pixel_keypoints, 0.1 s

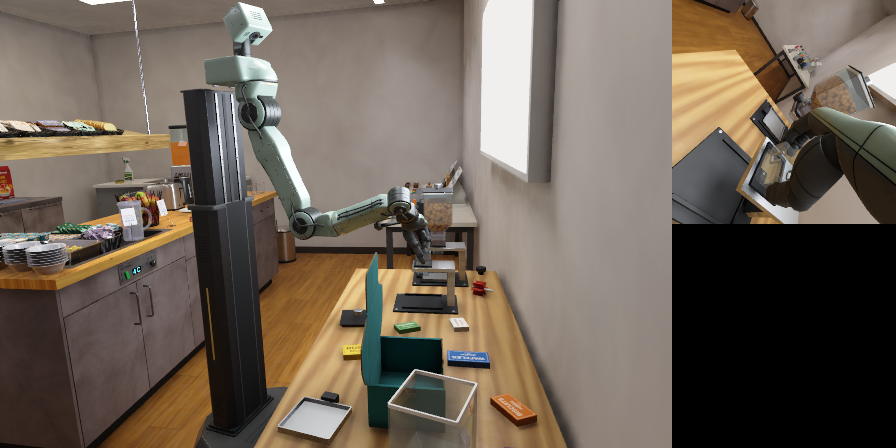R 295 106 1613, 39 90 18, 21 -28 94, 57, tips 18 16 148, 29 92 150, 8 93 150, -14 51 68. Base. Camera 607, -4 -98 -19

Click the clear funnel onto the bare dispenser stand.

R572500500585551504585542496t508557480i498469492m500470490r500500500 B500500500
